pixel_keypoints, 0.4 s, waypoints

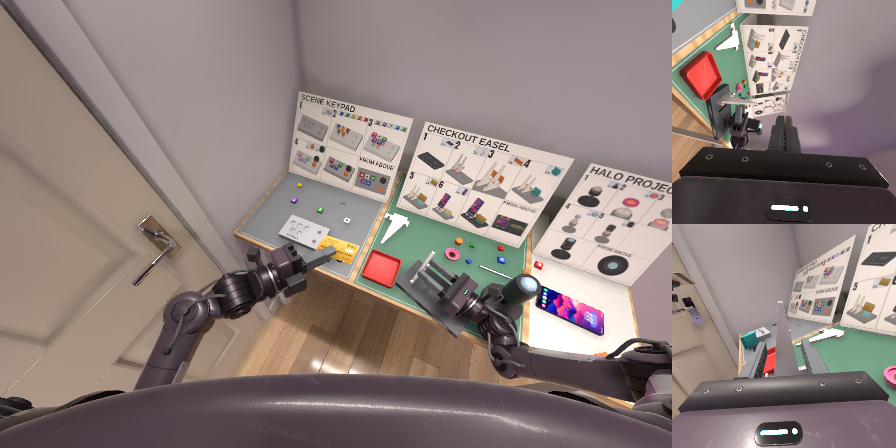R 257 125 730, -68 -62 40, 72 -43 54, 49. L -13 62 569, 86 -36 36, 0 -71 -70, 0. Base. Head 0 54. Camera 753, 0 -58 -81

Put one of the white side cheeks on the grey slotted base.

R652631431601596417620564456 L441576499493536495493547503 B500500500
